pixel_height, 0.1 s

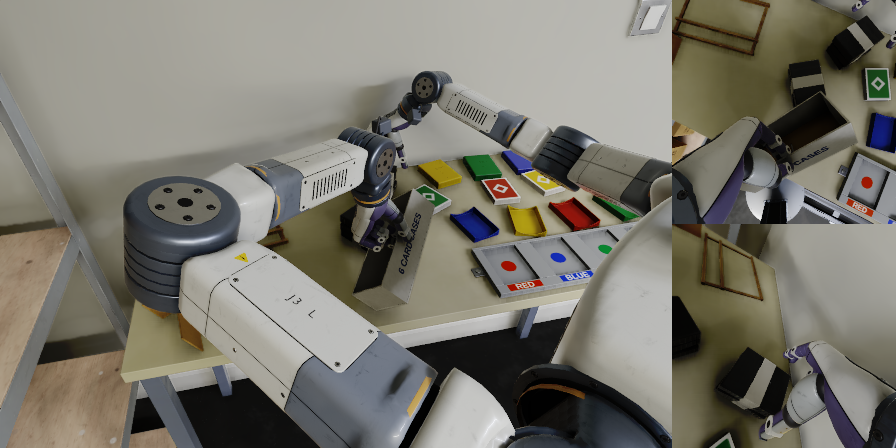R 93 587 967, 0 100 0, -95 0 31, 96, tips 15 -12 123, 24 106 124, 7 106 125, -10 40 66, -22 40 59. L 102 534 614, 70 71 -1, 66 -65 -37, 0, tips 14 -39 124, 22 -50 126, 6 -52 124, -10 -43 56, -22 -42 51. Base. Camera 671, -2 63 78, 100 3 0

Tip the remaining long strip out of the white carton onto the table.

R380160085500500500500t500500500i500500499m500500500r500500500l500500500 L418229139493487485500t504479491i498512494m499508495r500500500l501501500 B500500500
